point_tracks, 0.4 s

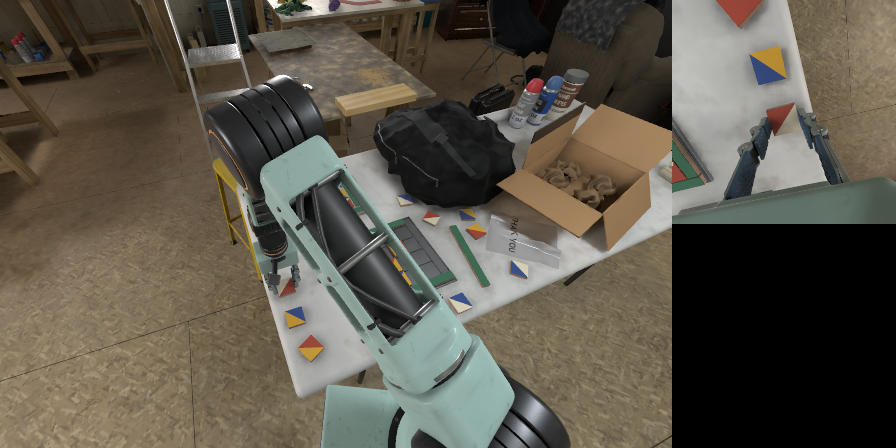R -144 168 838, 0 64 77, -93 28 -23, 47. Base. Camera 799, 0 -64 -77
0: (277.3, 259.4, 0.746)
1: (295.2, 279.0, 0.846)
2: (271.9, 286.7, 0.831)
base: (0.000, 0.000, 0.000)

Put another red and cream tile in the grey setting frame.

0: (309.0, 246.4, 0.725)
1: (322.9, 268.4, 0.824)
2: (300.8, 275.7, 0.809)
